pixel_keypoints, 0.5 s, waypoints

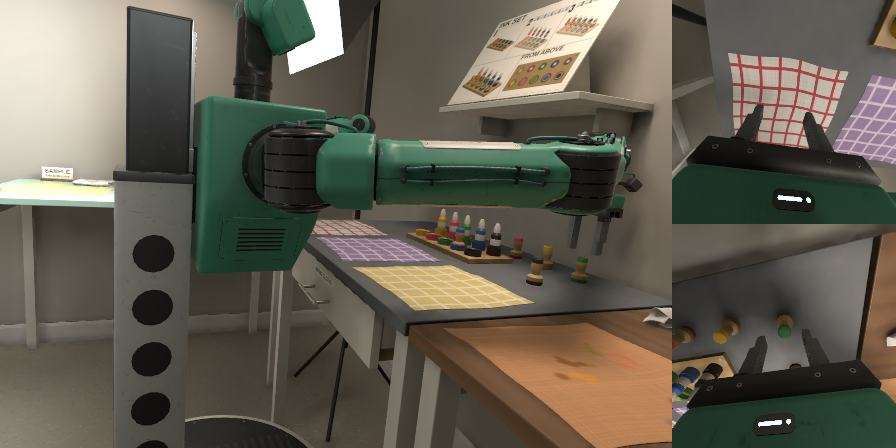R 547 49 945, -9 98 17, 32 19 -93, 52. L 66 -107 1394, -8 98 16, 32 18 -93, 59. Base. Camera 1040, 8 -98 -17

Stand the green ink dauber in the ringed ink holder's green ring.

R755457502733532498758543505 L523394500 B500500500
